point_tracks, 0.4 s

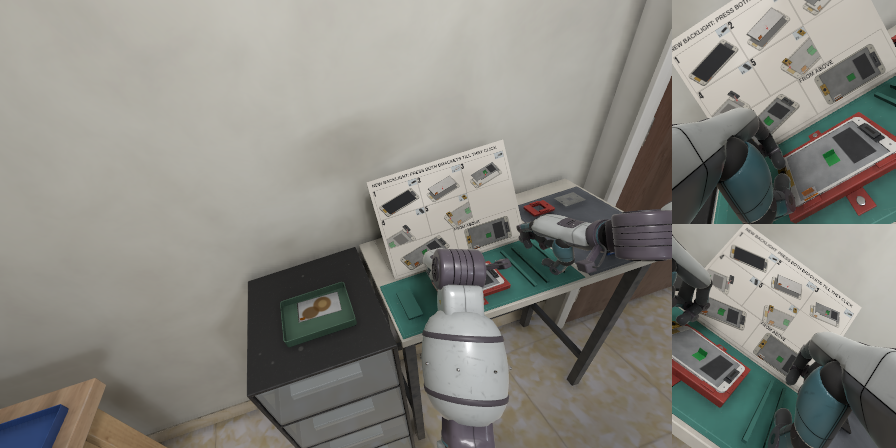R 510 80 781, 14 61 78, -35 -71 61, 22, tips 23 29 133, 26 88 135, 8 54 92. L 289 167 826, 26 71 65, 21 62 -76, 1, tips 24 -43 133, 27 -73 135, 9 -55 81. Camera 729, -21 -76 -61
0: (555.7, 226.1, 0.687)
1: (542.1, 260.8, 0.768)
2: (529.6, 248.1, 0.794)
3: (0.023, 0.029, 0.133)
4: (0.026, 0.088, 0.135)
5: (0.008, 0.054, 0.092)
10: (440.6, 256.6, 0.747)
11: (444.3, 288.2, 0.818)
12: (440.6, 282.2, 0.834)
13: (0.024, -0.043, 0.133)
14: (0.027, -0.073, 0.135)
15: (0.009, -0.055, 0.081)

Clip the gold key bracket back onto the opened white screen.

0: (567.4, 224.3, 0.676)
1: (551.4, 258.7, 0.759)
2: (538.2, 245.9, 0.784)
3: (0.024, 0.029, 0.133)
4: (0.025, 0.088, 0.135)
5: (0.008, 0.054, 0.093)
10: (444.5, 256.6, 0.751)
11: (446.5, 288.6, 0.821)
12: (442.8, 282.9, 0.836)
13: (0.025, -0.045, 0.131)
14: (0.028, -0.071, 0.134)
15: (0.009, -0.055, 0.080)
